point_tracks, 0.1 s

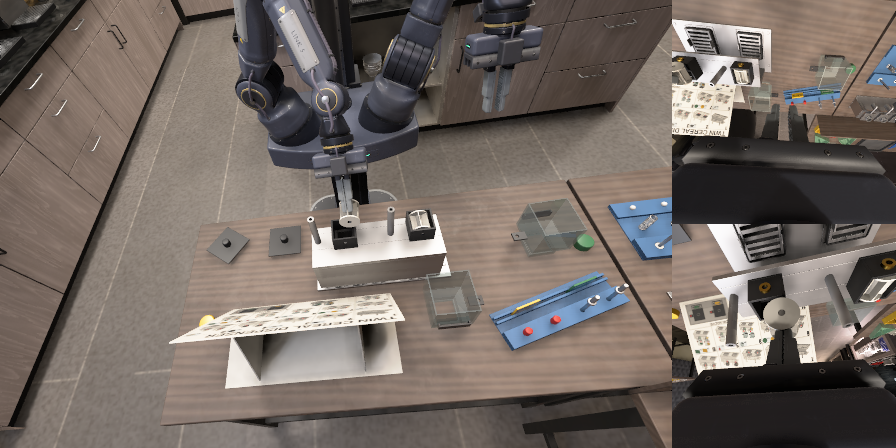R 25 -40 734, 16 94 31, 98 -11 -16, 1. L 298 -226 623, 14 80 59, 99 -12 -7, 12. Base. Camera 832, -13 -55 -83
0: (337.9, 150.7, 0.697)
1: (341.7, 205.5, 0.735)
2: (350.9, 204.4, 0.732)
10: (502.6, 30.8, 0.553)
11: (501.2, 101.9, 0.622)
12: (483.9, 104.4, 0.625)
base: (0.000, 0.000, 0.000)

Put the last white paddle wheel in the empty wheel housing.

0: (332.8, 156.8, 0.699)
1: (336.0, 211.9, 0.733)
2: (345.1, 210.7, 0.731)
10: (502.6, 30.9, 0.553)
11: (501.3, 102.0, 0.622)
12: (484.0, 104.5, 0.625)
